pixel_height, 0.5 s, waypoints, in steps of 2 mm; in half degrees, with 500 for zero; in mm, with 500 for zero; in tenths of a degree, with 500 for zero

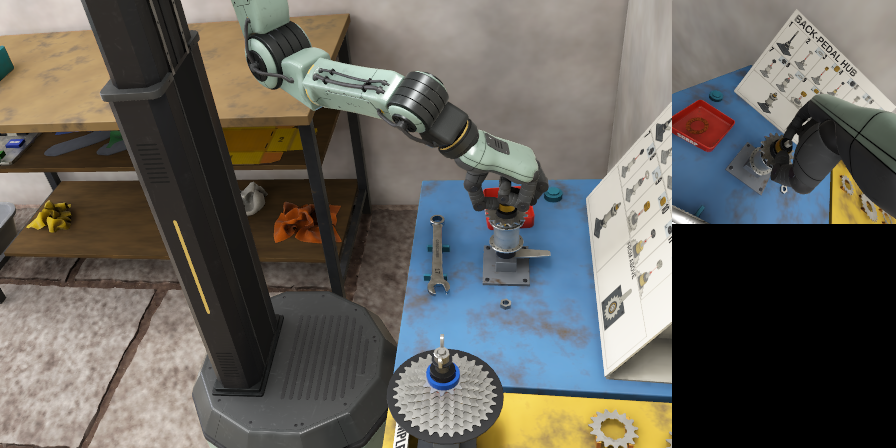R 181 728 899, 4 100 0, 100 -4 -8, 10, tips 22 35 129, 24 75 130, 8 54 76, -14 51 68. Base. Camera 1679, -9 62 78, 99 14 0

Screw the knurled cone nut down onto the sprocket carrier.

R505209475499566501490t501509496i501490495m500500500r500500500 B500500500
